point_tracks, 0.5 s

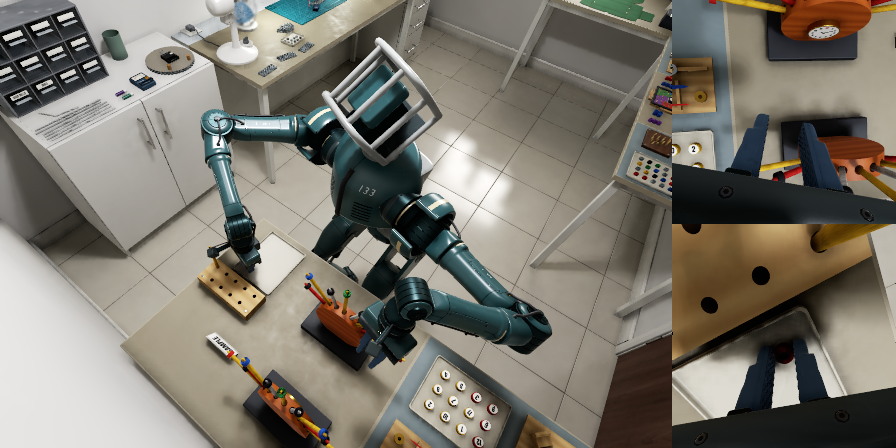R -273 129 1140, -7 58 81, -62 -66 42, 20. L 69 280 784, -33 71 63, -61 -67 43, 30. Base. Camera 1036, 7 -58 -81
0: (242.1, 244.1, 1.042)
1: (250.5, 269.1, 1.132)
2: (243.9, 260.0, 1.148)
10: (391.1, 323.9, 0.709)
11: (359.6, 344.4, 0.794)
12: (374.8, 363.6, 0.773)
base: (0.000, 0.000, 0.000)

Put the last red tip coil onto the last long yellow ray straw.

0: (239.6, 238.0, 1.016)
1: (247.8, 263.1, 1.107)
2: (242.4, 255.8, 1.120)
10: (391.2, 324.0, 0.709)
11: (359.6, 344.4, 0.794)
12: (374.8, 363.6, 0.773)
